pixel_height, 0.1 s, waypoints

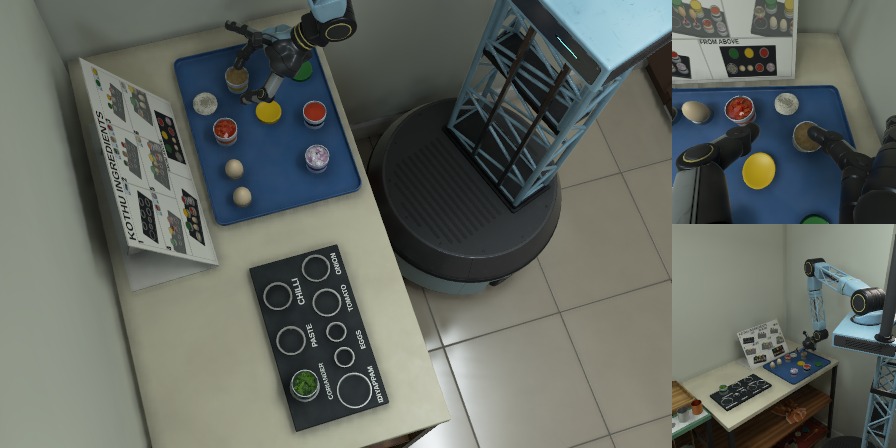R -116 1602 959, -69 71 -14, -20 0 98, 64, tips 0 -45 176, 30 126 155, 0 43 178, -30 126 156. Camera 1702, 5 93 36, 100 -6 0

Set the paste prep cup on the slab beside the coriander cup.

R241064094500505500499t500500500i500500500m500500500r500502498
